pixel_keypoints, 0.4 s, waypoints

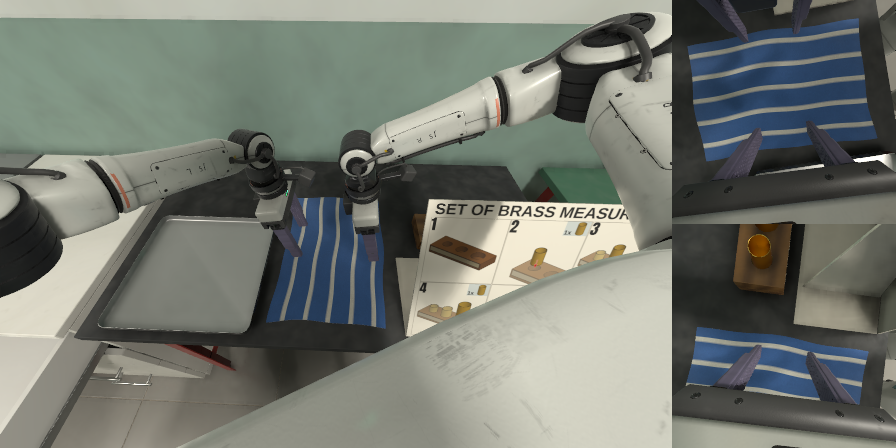R 91 42 605, 21 62 76, -6 78 -62, 82. L -92 32 611, 20 62 76, -6 78 -62, 82. Base. Camera 556, 0 -62 -79

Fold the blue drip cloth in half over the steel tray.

R529493557533513547534562552 L448487557461556552468508547 B500500500
